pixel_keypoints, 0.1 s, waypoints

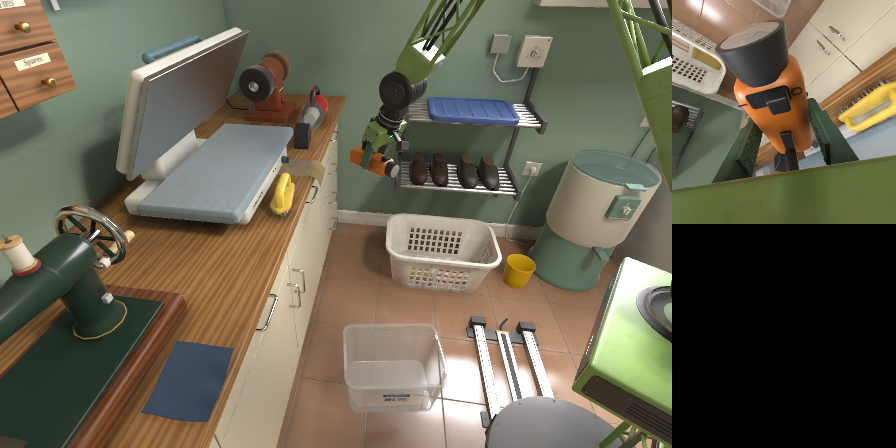R 101 -178 1020, -24 60 76, -72 41 -55, 55. Base. Camera 1473, 0 -80 -61

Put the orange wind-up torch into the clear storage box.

R548357499541401496526412502 B498504470
